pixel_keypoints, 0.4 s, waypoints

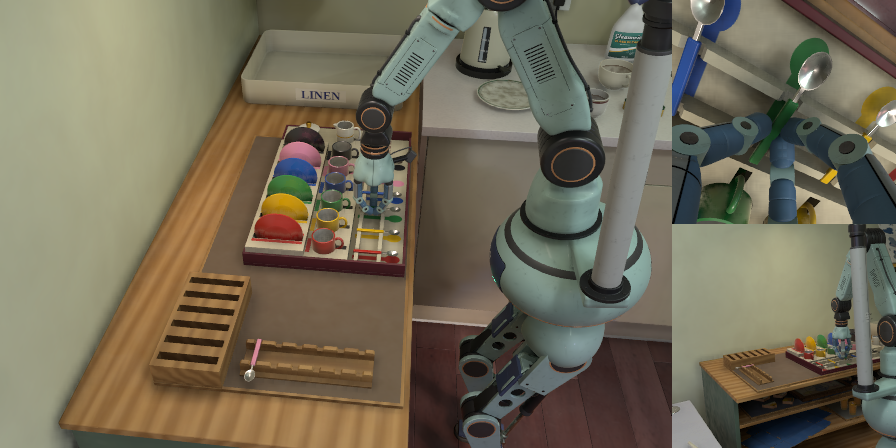R 83 -36 1451, 1 77 63, -10 63 -77, 4, tips 0 -18 146, 6 2 148, -5 2 147. Base. Camera 940, 0 -78 -63

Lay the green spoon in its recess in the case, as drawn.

R537413504536475502535483505t500505498i489495494m510496495 B500500500
